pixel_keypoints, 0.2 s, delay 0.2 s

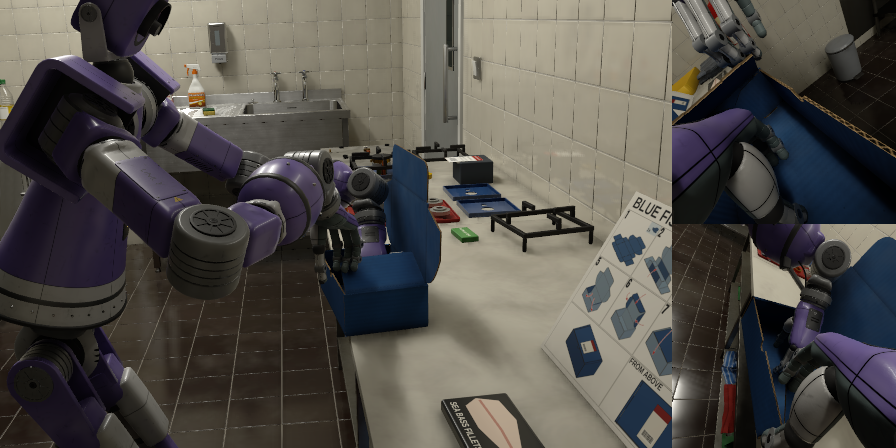R -8 82 1288, 2 97 24, 44 -22 87, 53, tips 15 11 124, 22 80 125, 5 79 125, -12 82 122. L 60 141 1449, 5 96 28, 1 -28 96, 56, tips 16 -11 125, 21 -82 126, 4 -82 125, -13 -83 121. Base. Camera 1420, -4 -96 -28

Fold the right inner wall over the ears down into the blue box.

R502484511502591508508569517t500500500i498505501m500507501r500500500 L527522502528597500528617504t498499499i501499499m501499500r500500500 B500500500
